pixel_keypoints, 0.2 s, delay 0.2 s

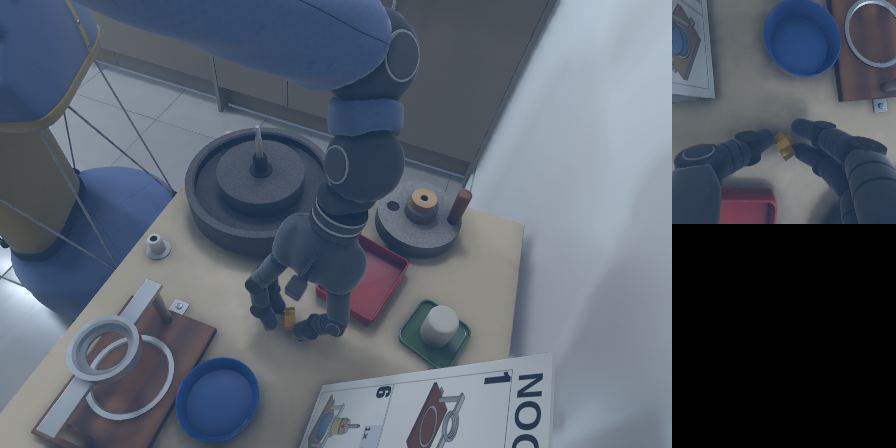R -64 127 580, -35 71 62, -85 -52 12, 20, tips 0 -23 176, 15 17 176, -15 23 178. Camera 577, 8 -60 -80

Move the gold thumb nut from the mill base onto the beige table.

R480553502465653501439626502t500498500i500502500m500502500
